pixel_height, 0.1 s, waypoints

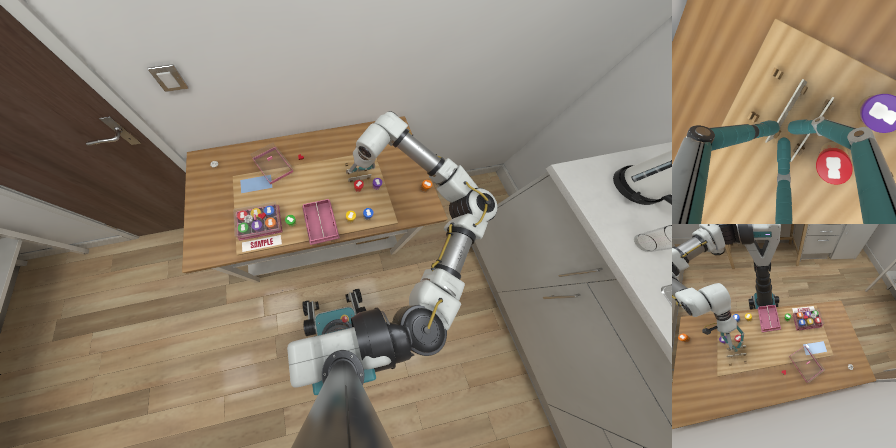R 91 813 576, -6 93 36, 19 37 -91, 12, tips 0 -13 199, 10 6 199, -10 6 199. Base. Camera 896, 0 93 36, 100 0 0

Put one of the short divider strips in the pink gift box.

R361164066472500495501t500500500i499499500m500499500 B500500500
